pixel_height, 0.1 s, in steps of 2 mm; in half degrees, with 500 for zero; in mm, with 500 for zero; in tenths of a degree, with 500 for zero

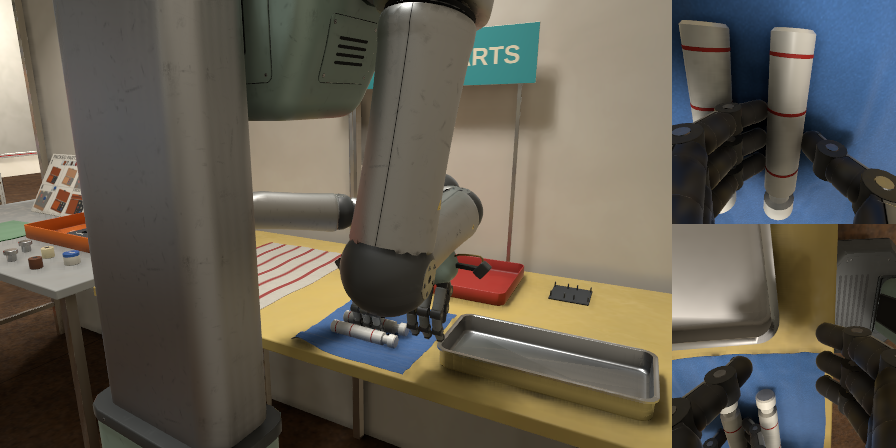R 170 389 806, 1 100 0, -53 0 -85, 48, tips 0 -33 145, 23 32 147, 0 32 147, -23 32 147. L 77 457 967, -1 100 -1, 54 1 84, 24, tips 0 21 145, 23 -21 147, 0 -20 147, -23 -20 147. Base. Camera 1281, -1 24 97, 100 2 0

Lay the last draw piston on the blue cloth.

R426323444500500500501t500500500i500500500m500500500r500500500 L375316415500500500501t500501500i500500500m500499500r500499500 B500500500
